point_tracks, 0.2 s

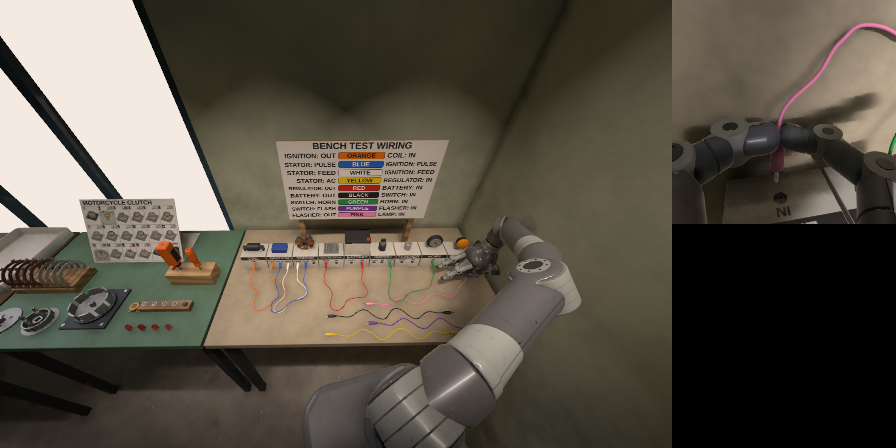R 559 222 1030, -19 74 64, -98 -16 -11, 0, tips 0 -15 158, 30 108 169, 0 6 161, -30 108 169. Base. Camera 906, 0 -73 -68
0: (480.1, 256.1, 0.953)
1: (466.1, 274.6, 1.031)
2: (461.9, 274.0, 1.028)
3: (0.000, -0.015, 0.158)
4: (0.030, 0.108, 0.169)
5: (0.000, 0.006, 0.161)
6: (-0.030, 0.108, 0.169)
base: (0.000, 0.000, 0.000)

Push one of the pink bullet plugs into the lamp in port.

0: (476.8, 254.0, 0.973)
1: (463.5, 272.5, 1.050)
2: (459.5, 272.1, 1.047)
3: (0.000, -0.004, 0.152)
4: (0.030, 0.106, 0.171)
5: (0.000, -0.011, 0.149)
6: (-0.030, 0.107, 0.170)
